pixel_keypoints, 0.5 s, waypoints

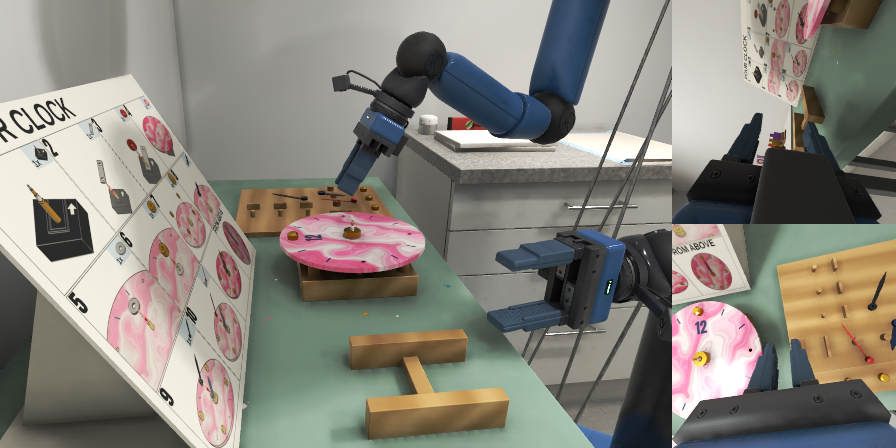R 18 -67 772, -50 83 25, -13 -35 93, 21. L 179 69 487, -94 11 -31, -1 93 36, 60. Base. Camera 1157, 1 -93 -36

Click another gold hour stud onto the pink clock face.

R587375636537442626534433620 L759574500 B500500500
